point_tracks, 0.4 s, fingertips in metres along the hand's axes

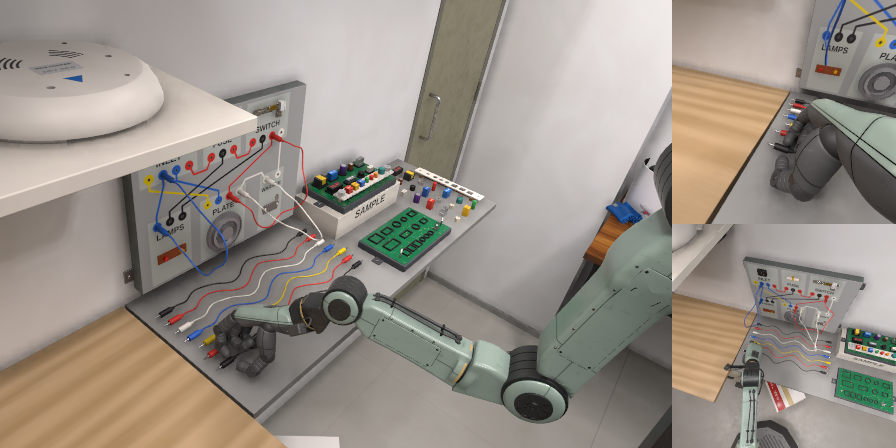R -197 266 980, -48 86 18, -76 -51 40, 9, tips 23 36 129, 24 76 131, 8 53 90, -13 48 80. Base. Camera 790, 13 -82 -55
0: (260.0, 311.1, 0.959)
1: (236.5, 368.2, 0.974)
2: (226.0, 358.6, 0.986)
3 thumb: (0.023, 0.036, 0.129)
4 index: (0.024, 0.076, 0.131)
5 middle: (0.008, 0.053, 0.090)
6 ring: (-0.013, 0.048, 0.080)
base: (0.000, 0.000, 0.000)

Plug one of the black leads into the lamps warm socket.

0: (260.9, 313.1, 0.959)
1: (240.7, 372.6, 0.970)
2: (230.0, 363.7, 0.983)
4 index: (0.023, 0.076, 0.131)
